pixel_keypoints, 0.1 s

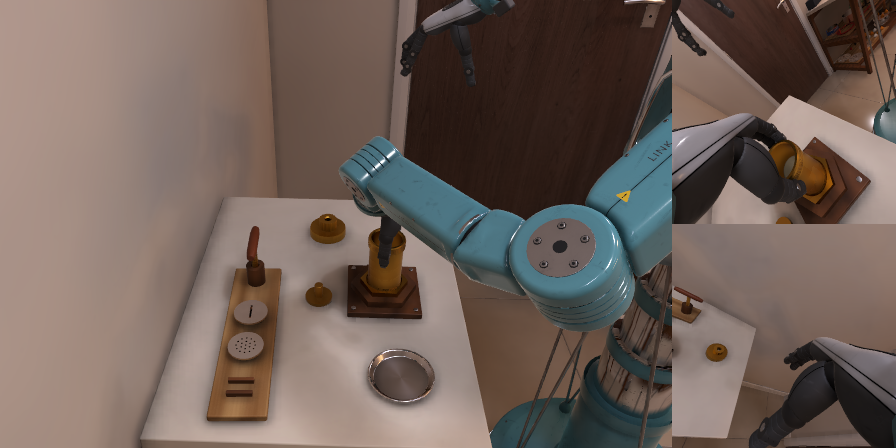R 179 -263 1006, -1 81 58, -90 -26 35, 96, tips 15 -13 123, 21 106 124, 4 106 125. L 80 37 911, -1 82 58, -20 56 -80, 46, tips 16 -16 124, 24 -77 125, 6 -78 125. Base. Camera 657, 1 -81 -58

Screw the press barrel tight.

R608170500t500501500 L554437501538543513559522489t502474494i499512498m500513497 B500500500
